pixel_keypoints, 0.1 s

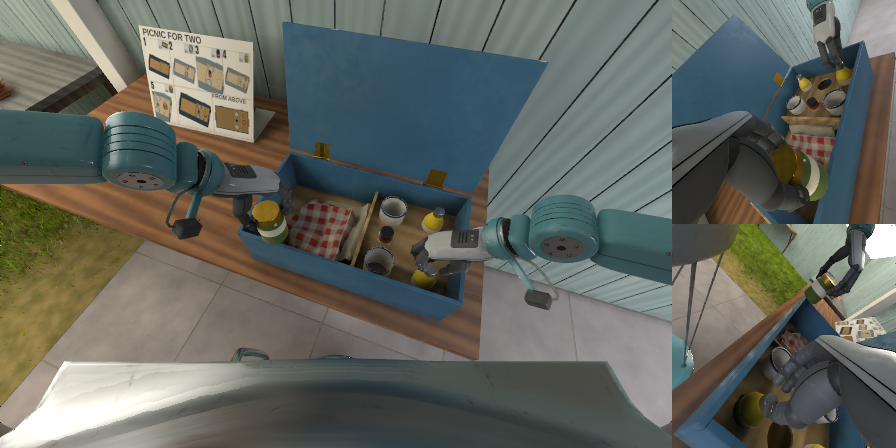R 193 87 516, 1 50 87, -94 -28 17, 23, tips 15 24 125, 22 61 125, 4 63 125. L -126 -15 483, 0 54 84, -82 48 -31, 49, tips 15 -13 124, 21 -78 125, 4 -77 125. Base. Head 0 57. Camera 629, 0 -54 -84

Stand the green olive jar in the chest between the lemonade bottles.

R633507424620560437590546443t500497500i500509501m500509500 L425418500428497505453477495t501488499i500507499m500505499 B500500500 E499499
